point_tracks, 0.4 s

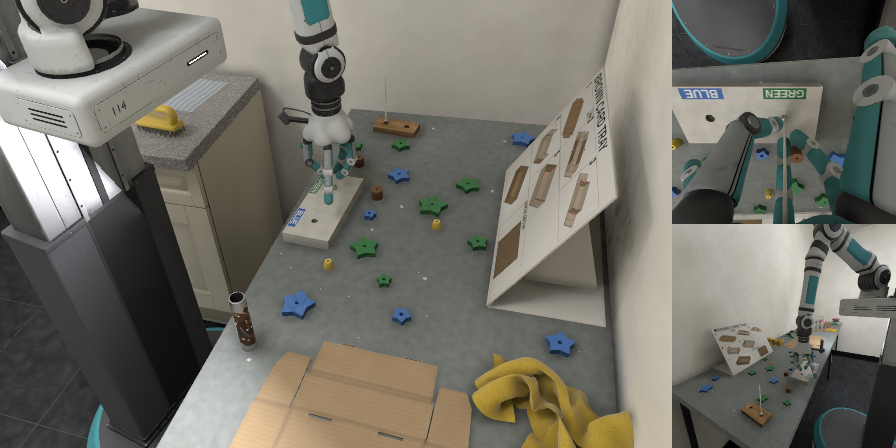R -8 -112 1235, 7 77 63, 96 -22 16, 15, tips 0 -15 147, 111 -36 131, 9 13 147, -9 12 147, -113 -37 129. Base. Camera 1568, -7 -77 -64
0: (326.9, 121.6, 1.159)
1: (323.5, 172.5, 1.232)
2: (339.1, 169.2, 1.238)
3: (0.000, -0.015, 0.147)
4: (0.111, -0.036, 0.131)
5: (0.009, 0.013, 0.147)
6: (-0.009, 0.012, 0.147)
7: (-0.113, -0.037, 0.129)
base: (0.000, 0.000, 0.000)

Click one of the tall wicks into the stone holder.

0: (326.9, 120.6, 1.158)
1: (323.4, 171.6, 1.231)
2: (339.2, 168.3, 1.237)
4: (0.113, -0.036, 0.129)
